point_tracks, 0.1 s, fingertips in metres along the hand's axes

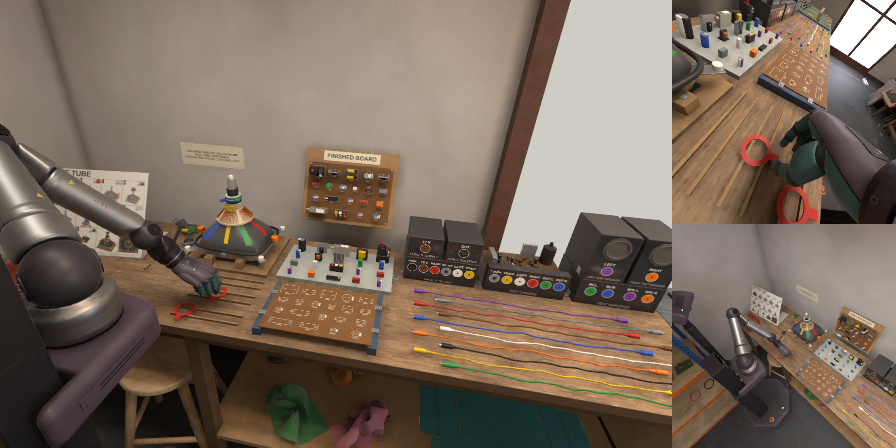R -369 193 1030, 1 77 63, 98 12 -17, 12, tips 15 28 124, 15 66 125, 6 44 74, -10 40 66, -21 39 60. Base. Camera 708, 3 -89 -46
0: (197.7, 260.1, 0.954)
1: (203.2, 288.4, 1.033)
2: (213.3, 290.1, 1.028)
3 thumb: (0.015, 0.028, 0.124)
4 index: (0.015, 0.066, 0.125)
5 middle: (0.006, 0.044, 0.074)
6 ring: (-0.010, 0.040, 0.066)
7 little: (-0.021, 0.039, 0.060)
base: (0.000, 0.000, 0.000)

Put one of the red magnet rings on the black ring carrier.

0: (198.7, 267.0, 0.963)
1: (203.9, 294.4, 1.042)
2: (214.0, 296.2, 1.036)
3 thumb: (0.015, 0.027, 0.124)
5 middle: (0.006, 0.044, 0.075)
